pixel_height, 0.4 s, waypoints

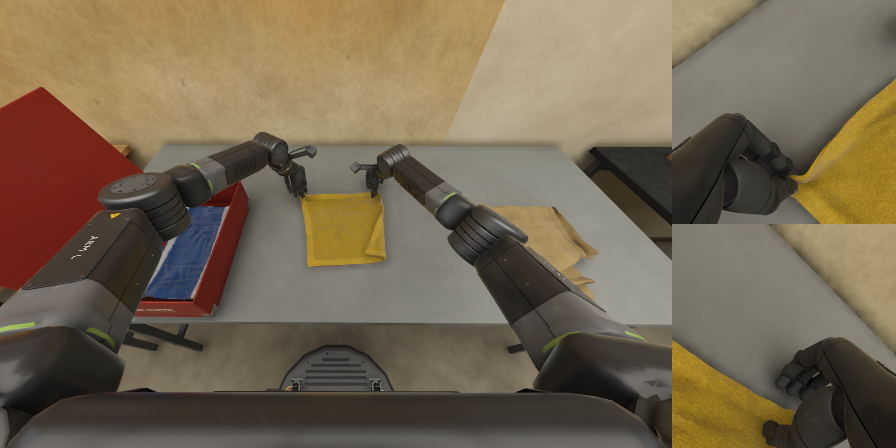R 131 585 597, 1 100 -5, -12 5 99, 34, tips 15 22 124, 21 71 125, 4 71 125, -13 72 121, -28 74 109. L -115 558 551, 16 95 -28, -10 -27 -96, 0, tips 15 -43 124, 21 -51 126, 4 -49 126, -13 -47 122, -28 -49 109. Base. Head 0 52. Camera 601, 0 80 60, 100 0 0

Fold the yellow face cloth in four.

R371190011500500500501t500500500i501502501m500500500r500500500l500500500 L302193042500500500500t506461476i497525487m501512492r500500500l500500500 B500500500 E500500
